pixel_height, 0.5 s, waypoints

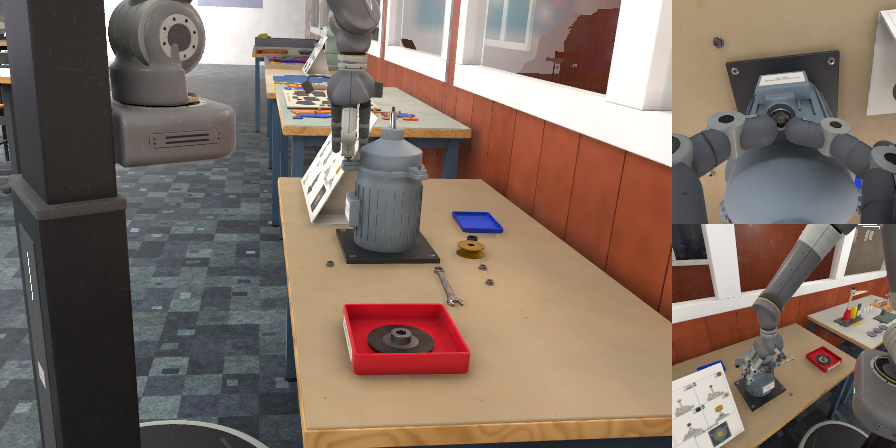R 37 276 1349, 0 100 0, 5 0 100, 5, tips 0 -17 159, 30 95 176, 0 11 161, -30 95 176. Base. Camera 488, 1 31 95, 100 -4 0

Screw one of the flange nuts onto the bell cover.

R348153212500495500502t500498500i500499500m500502500r500499500 B500500499
